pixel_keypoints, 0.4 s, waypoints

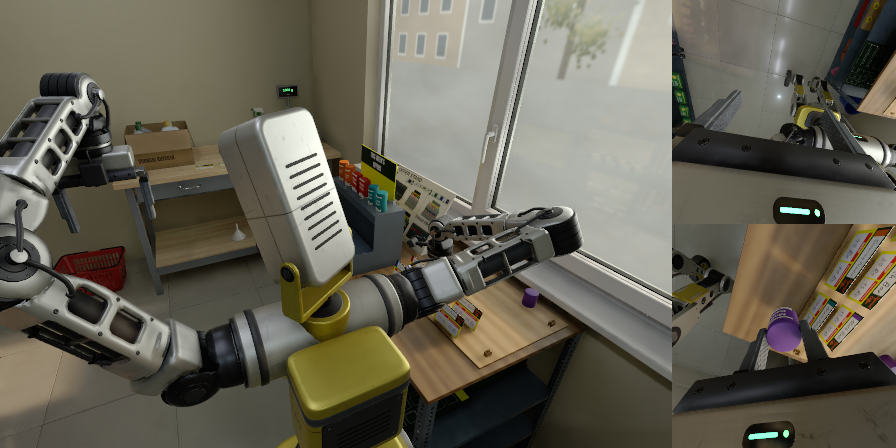R 290 195 1060, 0 88 47, 43 -43 79, 43. L -395 -11 633, 0 88 48, 91 -20 37, 110. Base. Camera 874, 0 -88 -48

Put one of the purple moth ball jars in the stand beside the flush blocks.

R586549492583607494579590491 L256392500
